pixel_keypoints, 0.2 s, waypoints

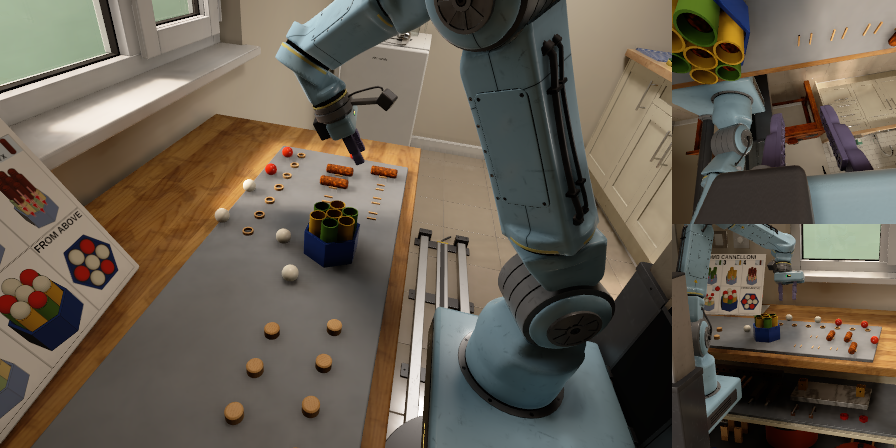R 40 -124 711, 43 72 53, 9 -63 78, 37. Base. Camera 495, 8 -81 -59

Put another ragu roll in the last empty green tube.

R515308564530407565532384567 B500500500
